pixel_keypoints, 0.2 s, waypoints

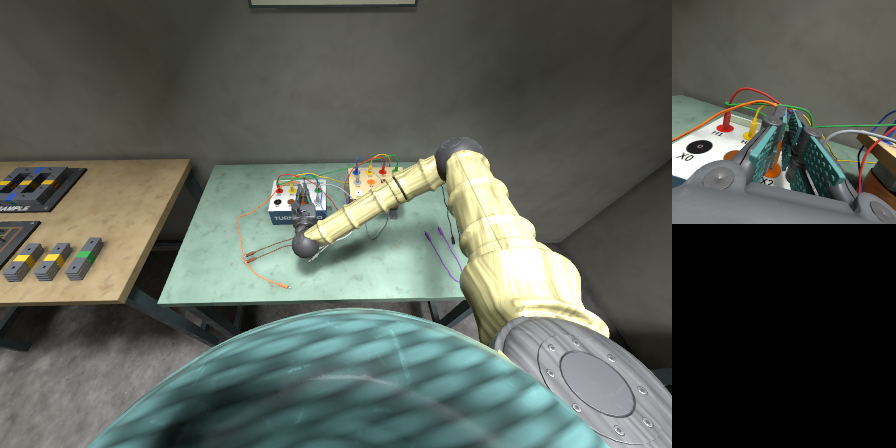R -121 -118 907, -12 -79 60, 99 -9 8, 7. Base. Head -16 53. Camera 808, 0 -60 -80

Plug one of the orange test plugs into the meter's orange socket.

R468489505462453505471451506 B500500500 E504499
